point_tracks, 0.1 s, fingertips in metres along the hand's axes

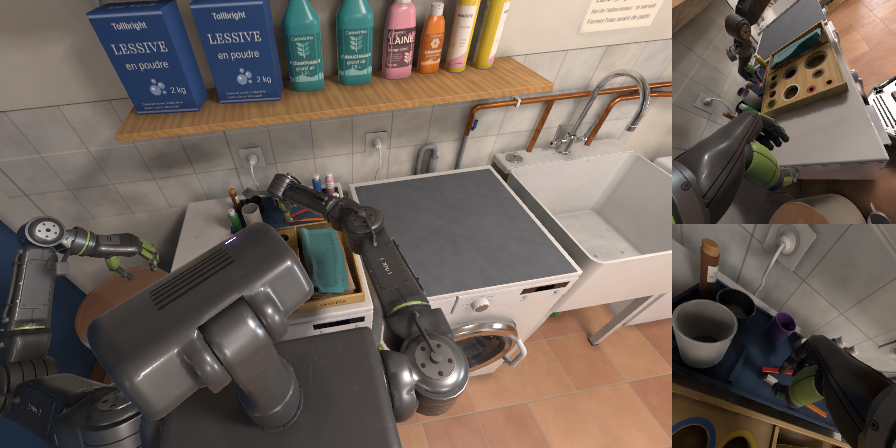R -162 -36 1078, 4 70 71, -5 -71 70, 6, tips 15 32 125, 16 61 126, 7 44 74, -10 40 66, -22 39 60. L -515 123 827, 5 70 71, -85 40 -34, 42, tips 15 -19 125, 21 -75 125, 4 -76 126, -13 -76 122, -27 -77 110. Base. Camera 788, -5 -70 -72
0: (282.2, 185.0, 0.992)
1: (287.6, 215.0, 1.069)
2: (288.0, 209.8, 1.087)
3 thumb: (0.015, 0.032, 0.125)
4 index: (0.016, 0.061, 0.126)
5 middle: (0.007, 0.044, 0.074)
6 ring: (-0.010, 0.040, 0.066)
7 little: (-0.022, 0.039, 0.060)
10: (114.8, 239.6, 0.741)
11: (127.1, 275.1, 0.816)
12: (151.9, 264.6, 0.837)
13 thumb: (0.015, -0.019, 0.125)
14 index: (0.021, -0.075, 0.125)
15 middle: (0.004, -0.076, 0.126)
16 ring: (-0.013, -0.076, 0.122)
17 little: (-0.027, -0.077, 0.110)
base: (0.000, 0.000, 0.000)

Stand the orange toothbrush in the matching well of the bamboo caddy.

0: (282.7, 187.3, 0.999)
1: (288.1, 217.0, 1.075)
2: (288.4, 211.8, 1.093)
3 thumb: (0.015, 0.031, 0.125)
4 index: (0.016, 0.062, 0.126)
7 little: (-0.021, 0.039, 0.060)
10: (114.9, 239.6, 0.742)
11: (127.2, 275.1, 0.816)
12: (152.0, 264.5, 0.837)
15 middle: (0.004, -0.075, 0.126)
